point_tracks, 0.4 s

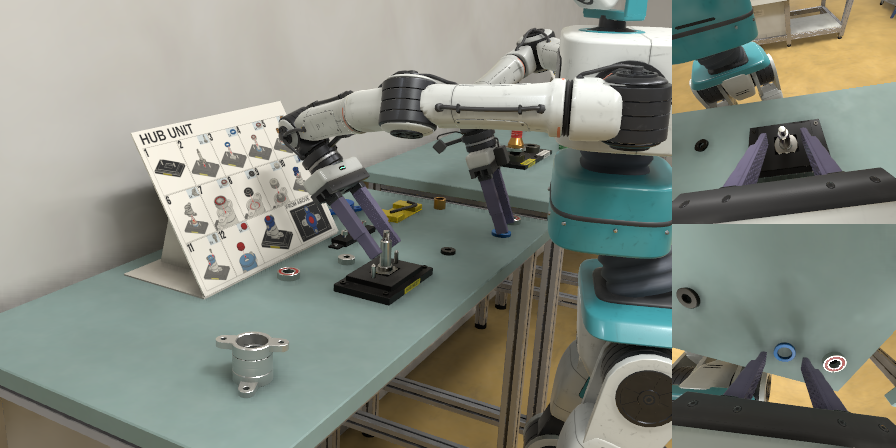R 355 -3 1647, 32 94 16, 37 -28 89, 64. L 82 37 1374, 57 81 -11, -52 26 -81, 60. Base. Camera 531, 2 -95 -31
0: (487.3, 167.8, 1.627)
1: (499.7, 227.3, 1.609)
2: (506.9, 216.3, 1.684)
10: (342.7, 188.8, 1.387)
11: (370.7, 250.3, 1.342)
12: (392.3, 237.7, 1.407)
base: (0.000, 0.000, 0.000)

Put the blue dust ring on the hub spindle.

0: (486.8, 173.1, 1.630)
1: (499.2, 232.5, 1.612)
2: (506.4, 221.3, 1.687)
10: (341.8, 150.4, 1.315)
11: (363.2, 220.4, 1.287)
12: (382.2, 208.4, 1.355)
